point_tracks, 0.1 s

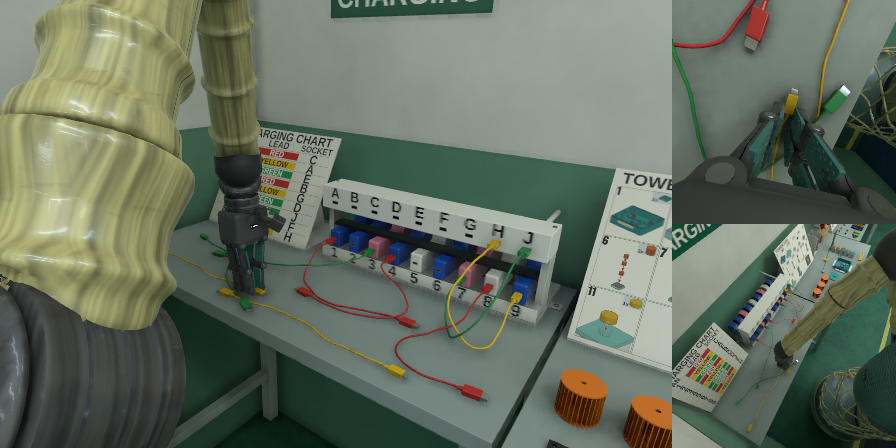R -169 111 894, 2 95 30, -60 25 -76, 12. Base. Camera 435, 2 -94 -34
0: (242.8, 221.3, 0.858)
1: (254.0, 277.3, 0.906)
2: (241.8, 283.1, 0.882)
base: (0.000, 0.000, 0.000)

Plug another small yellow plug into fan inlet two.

0: (242.7, 219.9, 0.857)
1: (253.2, 276.4, 0.903)
2: (242.5, 281.4, 0.882)
